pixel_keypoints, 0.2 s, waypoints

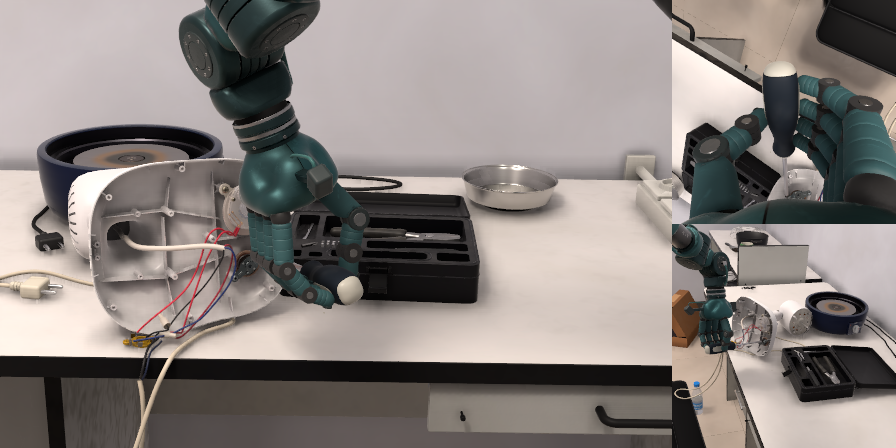R -10 50 1042, 34 89 31, -85 44 -30, 24, tips 0 -23 145, 35 19 146, 12 19 146, -12 18 146, -35 16 146. Camera 510, 2 -94 -33

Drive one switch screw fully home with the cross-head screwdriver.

R445408500504560498480580502t500527489i500488496m500486495r500489496l500490496
